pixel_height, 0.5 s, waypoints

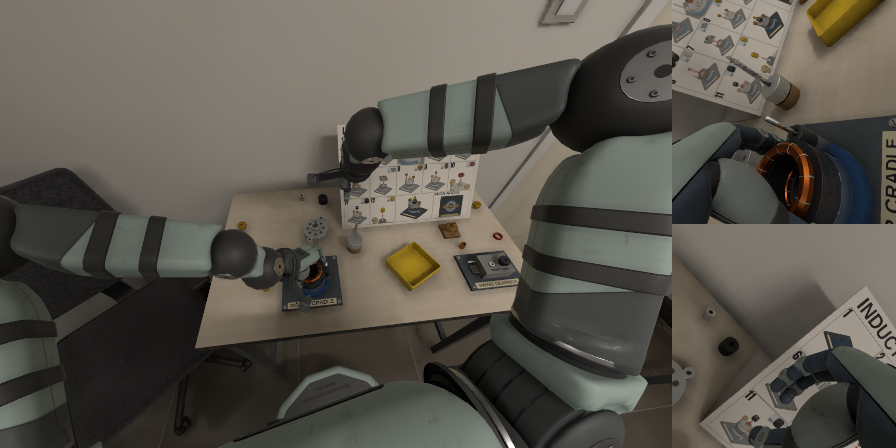R 25 387 420, 0 100 1, -4 -1 100, 32, tips 13 17 104, 20 62 105, 5 61 105, -8 34 56. L -65 511 257, -3 100 2, -53 0 -85, 81, tips 13 11 103, 20 -89 104, 5 -90 105, -8 -34 55. Base. Head -16 51. Camera 562, 0 78 63, 100 0 0

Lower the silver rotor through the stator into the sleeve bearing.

R349197166497480520501t500500500i500500500m500500500r499500500 L298265085499493500484t500488501i500511501m500513500r500500500
